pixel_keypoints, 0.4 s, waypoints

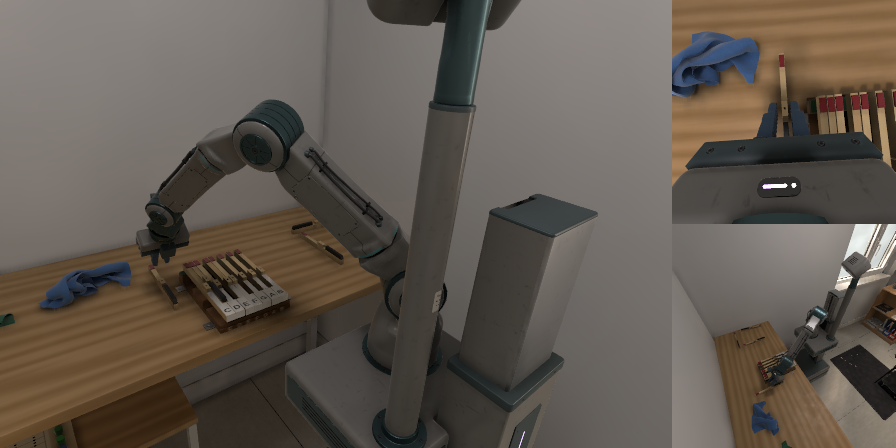R -451 90 1081, -37 58 73, 79 -21 57, 18. Base. Camera 649, 5 -91 -41

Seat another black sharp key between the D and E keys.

R328521508317562507332556507 B500500500
